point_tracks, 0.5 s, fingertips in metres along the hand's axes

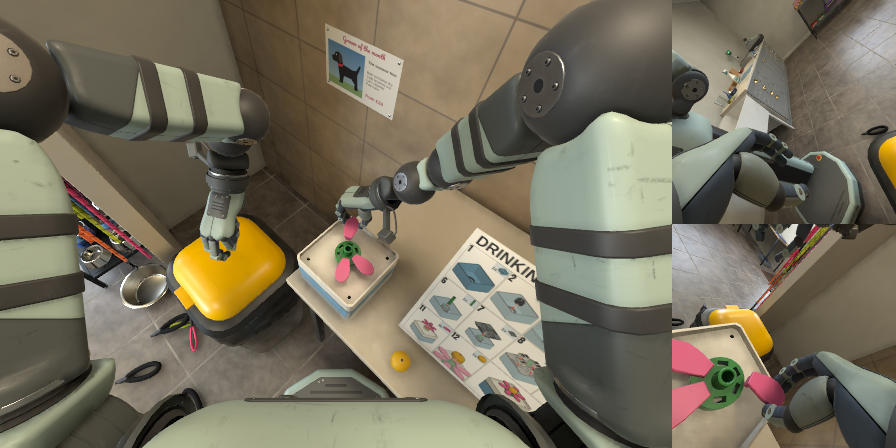R 39 -6 638, 0 54 84, -86 -44 28, 24, tips 12 21 104, 20 59 105, 5 57 105, -8 36 48. L -200 32 538, 0 53 85, 28 -81 51, 34, tips 12 -16 105, 20 -63 105, 6 -63 105, -9 -34 55. Base. Head 0 57. Camera 700, 0 -54 -84
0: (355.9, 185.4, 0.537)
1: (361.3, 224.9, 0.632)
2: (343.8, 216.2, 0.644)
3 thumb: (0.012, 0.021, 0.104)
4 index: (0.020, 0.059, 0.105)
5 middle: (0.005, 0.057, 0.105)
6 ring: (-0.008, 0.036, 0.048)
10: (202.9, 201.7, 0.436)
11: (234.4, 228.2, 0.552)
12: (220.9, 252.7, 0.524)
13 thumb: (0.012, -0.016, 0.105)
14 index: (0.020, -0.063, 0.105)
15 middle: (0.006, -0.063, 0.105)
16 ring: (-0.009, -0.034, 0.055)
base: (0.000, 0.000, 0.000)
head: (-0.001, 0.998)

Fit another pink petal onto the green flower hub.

0: (357.7, 191.6, 0.536)
1: (359.9, 226.9, 0.636)
2: (348.0, 221.4, 0.643)
3 thumb: (0.013, 0.029, 0.103)
4 index: (0.020, 0.054, 0.104)
5 middle: (0.005, 0.054, 0.104)
6 ring: (-0.008, 0.035, 0.048)
10: (203.2, 201.6, 0.436)
11: (234.5, 228.1, 0.552)
12: (221.0, 252.6, 0.524)
15 middle: (0.006, -0.062, 0.105)
head: (-0.003, 0.997)
